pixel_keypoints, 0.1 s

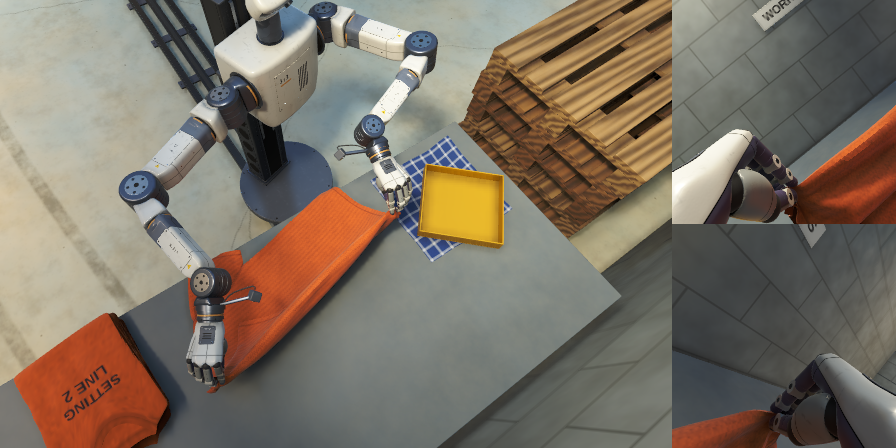R -269 356 940, 0 88 47, 3 47 -88, 0, tips 14 36 126, 21 49 125, 4 50 127, -13 47 122, -28 49 109. L 157 -43 1124, 23 82 53, -35 -44 83, 0, tips 14 -39 125, 21 -51 126, 4 -49 126, -13 -47 122, -27 -49 109. Base. Camera 2006, 2 -40 -91

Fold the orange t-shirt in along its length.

R360668501368721501365731501t502525491i499491496m500492496r500500500l500500500 L541424494547479494550485494t502480492i499513495m501505497r500499500l500499500 B501500519
